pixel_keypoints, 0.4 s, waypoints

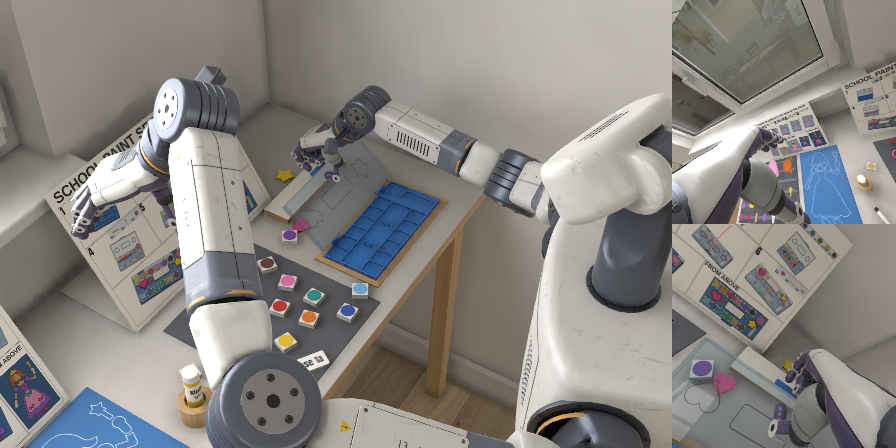R -35 -98 1892, 1 73 69, -85 -35 39, 18, tips 17 24 106, 17 71 108, 6 43 74, -10 40 66, -21 39 60. L -243 0 1147, 1 72 69, 98 14 -16, 96, tips 15 12 123, 21 -106 124, 4 -106 125, -13 -107 122, -28 -104 102. Base. Camera 1310, -1 -72 -69

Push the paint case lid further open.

R486357495497433495479422496t500500500i500500500m500500500r500500500l500500500 L286385500 B500500500
